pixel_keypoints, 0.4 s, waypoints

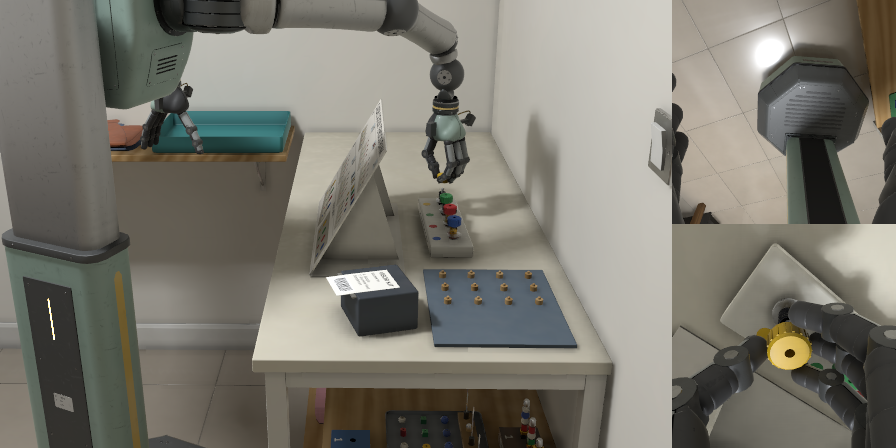R 250 -118 1958, 1 93 36, 69 26 -68, 25, tips 0 -19 144, 23 12 145, 0 23 147, -23 11 144. L -403 -198 2081, 1 93 37, 90 16 -41, 126, tips 0 76 145, 23 -74 147, 0 -74 147, -23 -74 147. Base. Camera 721, -1 -93 -37

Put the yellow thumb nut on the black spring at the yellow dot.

R606353502600426499609430504t500508497i500500500m500485496r500500500 L334309500 B500500500
